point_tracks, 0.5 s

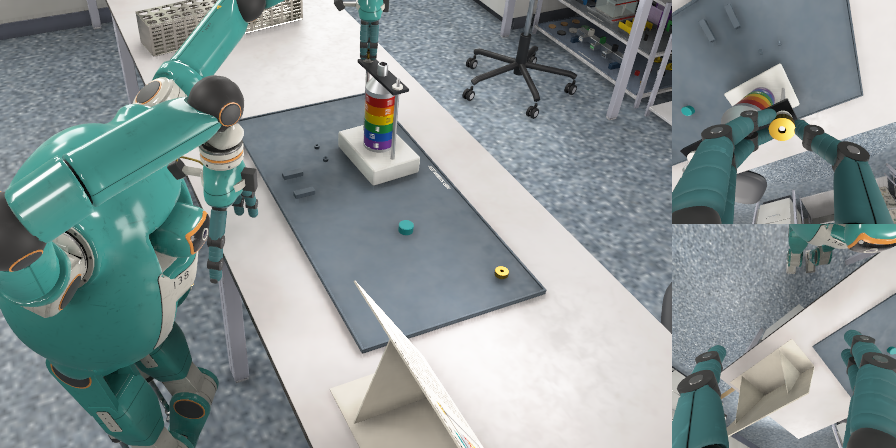R -157 22 1110, -1 76 65, 21 -64 74, 126, tips 0 -75 146, 12 74 147, -12 74 147. L 77 -410 1751, -1 76 65, 5 -65 76, 17, tips 0 17 144, 12 -16 146, -12 -17 146. Base. Camera 1108, 1 -76 -65
0: (223.3, 173.4, 1.032)
1: (214.6, 270.8, 1.055)
2: (244.9, 207.4, 1.164)
3: (0.000, -0.075, 0.146)
4: (0.012, 0.074, 0.147)
5: (-0.012, 0.074, 0.147)
10: (369.6, 1.6, 1.673)
11: (367.6, 46.2, 1.765)
12: (367.4, 53.6, 1.737)
13: (0.000, 0.017, 0.144)
14: (0.012, -0.016, 0.146)
15: (-0.012, -0.017, 0.146)
base: (0.000, 0.000, 0.000)

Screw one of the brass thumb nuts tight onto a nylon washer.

0: (223.4, 173.1, 1.032)
1: (214.7, 270.5, 1.055)
2: (245.0, 207.1, 1.164)
10: (370.5, 1.7, 1.673)
11: (372.8, 49.1, 1.754)
12: (364.2, 50.7, 1.748)
13: (0.000, -0.005, 0.134)
14: (0.012, 0.005, 0.137)
15: (-0.012, -0.002, 0.140)
